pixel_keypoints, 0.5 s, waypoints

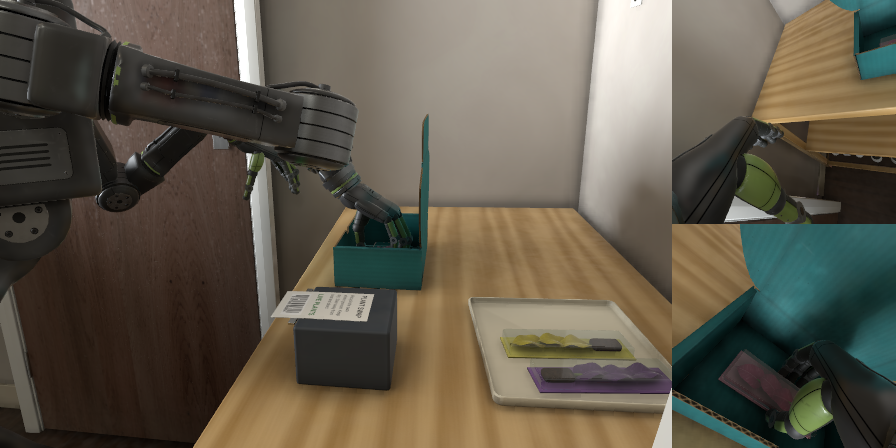R 84 55 972, 5 96 27, 98 1 -21, 42, tips 15 17 125, 20 75 126, 4 75 125, -13 74 122, -28 71 109. L -147 -73 1190, 3 96 27, -90 15 -41, 96, tips 15 12 123, 21 -106 124, 4 -106 125, -13 -107 122, -28 -104 102. Base. Camera 347, -3 -96 -28

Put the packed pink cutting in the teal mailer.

R542449500524542502564543499t500491500i500509500m500509500r500510500l500511500 L431372500
